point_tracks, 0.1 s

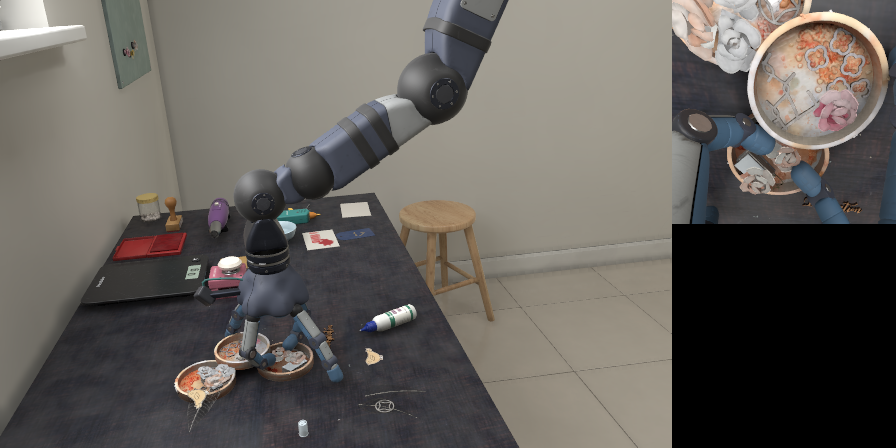R -83 196 871, 7 93 36, 59 -33 74, 24, tips 0 -21 132, 103 0 138, 0 19 132, -103 0 138. Base. Camera 1255, -6 -93 -36
0: (270.4, 283.4, 0.827)
1: (269.2, 363.1, 0.854)
2: (288.7, 348.3, 0.887)
3: (0.000, -0.021, 0.132)
4: (0.103, 0.000, 0.138)
5: (0.000, 0.019, 0.132)
6: (-0.103, 0.000, 0.138)
base: (0.000, 0.000, 0.000)

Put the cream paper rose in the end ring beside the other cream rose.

0: (270.0, 284.6, 0.826)
1: (268.5, 364.6, 0.853)
2: (288.7, 349.2, 0.887)
3: (0.000, -0.022, 0.132)
5: (0.000, 0.020, 0.132)
